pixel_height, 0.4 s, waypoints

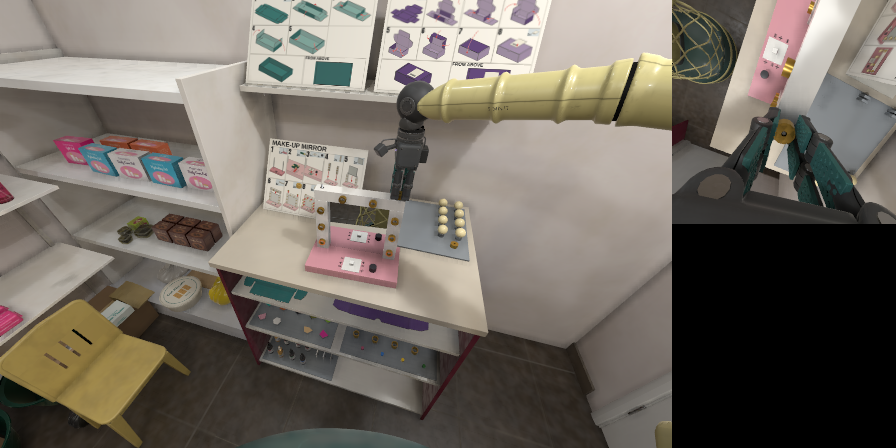R 180 389 627, 0 100 0, 15 0 99, 22. Base. Camera 677, 0 63 78, 100 0 0

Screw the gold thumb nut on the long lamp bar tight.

R399189289500599500479 B500500500
